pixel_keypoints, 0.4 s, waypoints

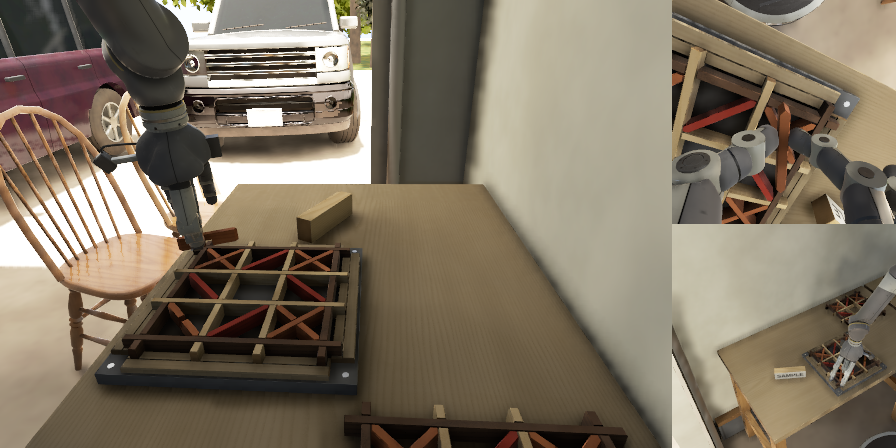R -225 12 664, 4 85 53, -29 -50 82, 6, tips 0 -16 176, 30 107 170, 0 13 178, -30 108 170. Base. Camera 396, -3 -90 -44

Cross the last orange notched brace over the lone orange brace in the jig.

R314451319341572343336561337t500504498i500500500m500493497r500499500 B499500500
